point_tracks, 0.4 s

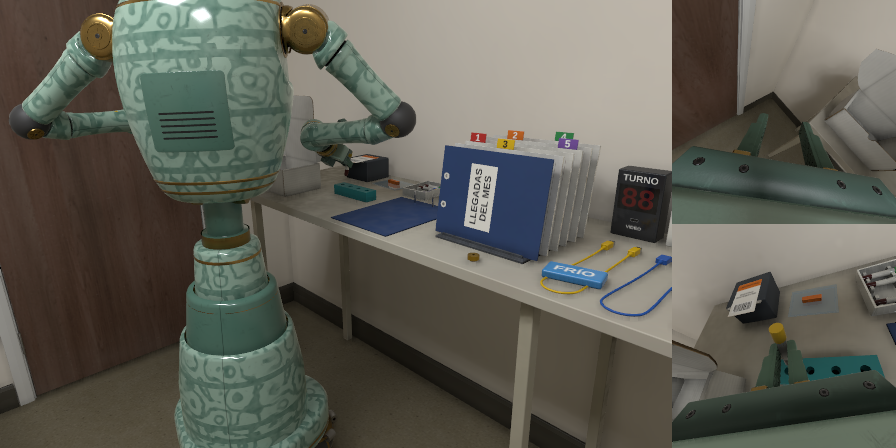R 35 -199 1634, 48 29 83, 77 32 -56, 11. L -534 -253 1693, 32 29 90, 95 -13 -29, 45. Base. Camera 437, -5 -95 -32
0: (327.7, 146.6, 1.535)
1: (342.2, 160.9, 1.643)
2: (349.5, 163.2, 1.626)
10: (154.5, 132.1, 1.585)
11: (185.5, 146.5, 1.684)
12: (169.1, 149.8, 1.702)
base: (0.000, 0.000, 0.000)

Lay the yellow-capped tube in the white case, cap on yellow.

0: (354.4, 127.6, 1.531)
1: (367.1, 154.6, 1.618)
2: (369.1, 157.8, 1.603)
10: (154.5, 132.0, 1.584)
11: (185.5, 146.5, 1.684)
12: (169.2, 149.8, 1.702)
